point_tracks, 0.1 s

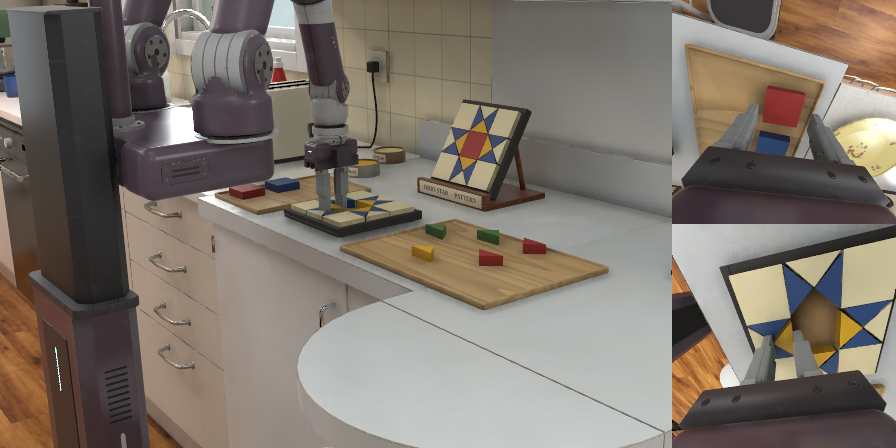R -6 -42 1824, 3 96 26, 84 -17 52, 28. L -199 -114 2050, 4 96 27, -60 -19 77, 70. Base. Camera 499, -4 -96 -27
0: (329.8, 140.9, 1.792)
1: (321.6, 203.4, 1.811)
2: (341.9, 199.5, 1.836)
10: (240.6, 117.1, 2.018)
11: (233.9, 168.3, 2.085)
12: (255.6, 174.4, 2.015)
base: (0.000, 0.000, 0.000)

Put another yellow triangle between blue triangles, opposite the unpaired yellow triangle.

0: (329.5, 141.1, 1.792)
1: (318.0, 204.2, 1.808)
2: (344.8, 199.2, 1.840)
10: (240.5, 117.1, 2.018)
11: (233.8, 168.3, 2.085)
12: (255.5, 174.4, 2.015)
